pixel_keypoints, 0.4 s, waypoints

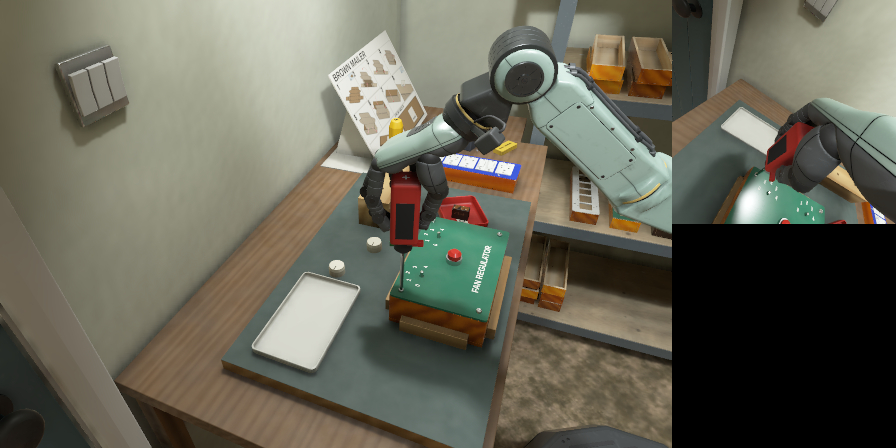R 98 -7 686, 2 84 55, -91 -21 35, 33, tips 9 28 147, 32 77 149, 12 83 149, -14 52 67. Base. Camera 649, -6 -80 -60

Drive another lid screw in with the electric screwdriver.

R569391511577505514553497506t516555475i494475490m495473488r500499500 B500500500
